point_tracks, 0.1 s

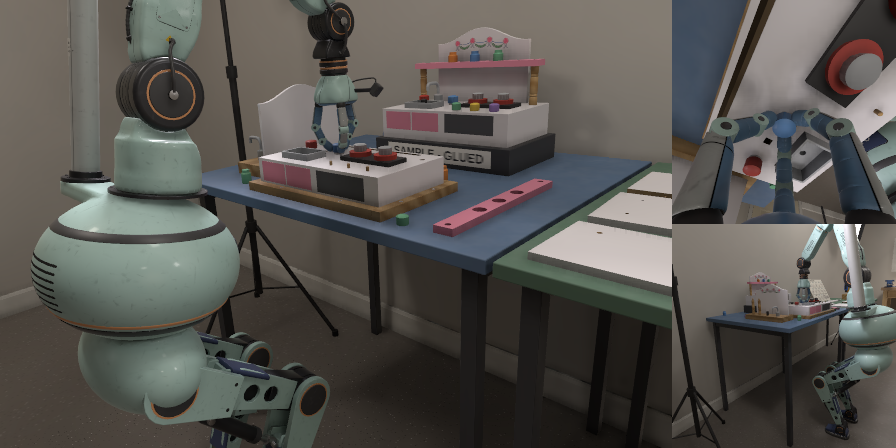R 6 -174 1137, 7 94 33, -70 28 -66, 20, tips 0 -18 146, 16 9 147, -15 9 146. Base. Camera 1060, -7 -94 -32
0: (334.0, 87.9, 1.098)
1: (343.9, 142.3, 1.150)
2: (331.2, 145.6, 1.124)
3: (0.000, -0.018, 0.146)
4: (0.016, 0.009, 0.147)
5: (-0.015, 0.009, 0.146)
base: (0.000, 0.000, 0.000)

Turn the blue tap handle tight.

0: (333.9, 86.9, 1.097)
1: (342.2, 141.8, 1.147)
2: (332.8, 144.3, 1.126)
3: (0.000, -0.019, 0.146)
4: (0.016, 0.009, 0.148)
5: (-0.015, 0.008, 0.146)
